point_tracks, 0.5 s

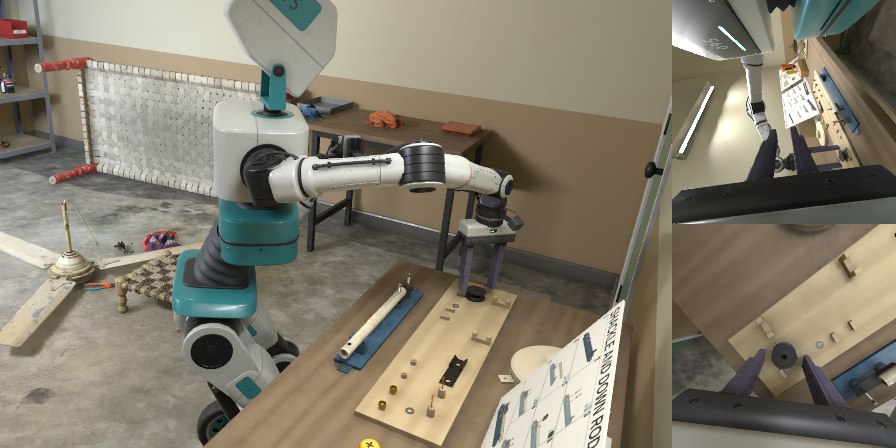R 343 146 1410, -7 92 38, -95 5 -30, 68. L 77 -127 1512, 22 39 -90, -6 92 38, 24. Base. Camera 701, 6 -92 -38
0: (484.6, 238.3, 1.364)
1: (492.1, 281.8, 1.423)
2: (460.3, 284.9, 1.397)
10: (353.2, 160.9, 1.620)
11: (363.9, 182.3, 1.521)
12: (365.3, 166.0, 1.504)
base: (0.000, 0.000, 0.000)

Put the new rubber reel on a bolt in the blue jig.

0: (483.3, 245.7, 1.370)
1: (490.9, 288.7, 1.429)
2: (459.2, 291.9, 1.403)
